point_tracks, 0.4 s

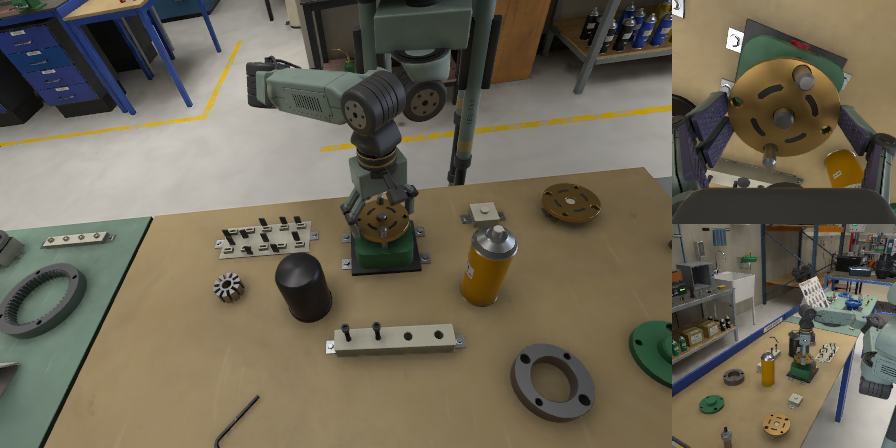R 89 -11 662, 15 65 75, 94 -34 10, 103. Base. Camera 600, -15 -65 -75
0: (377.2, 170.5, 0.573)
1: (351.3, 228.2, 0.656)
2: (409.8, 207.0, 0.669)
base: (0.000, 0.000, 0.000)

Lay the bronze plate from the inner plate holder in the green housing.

0: (377.4, 174.2, 0.579)
1: (355.0, 229.9, 0.663)
2: (406.7, 211.0, 0.674)
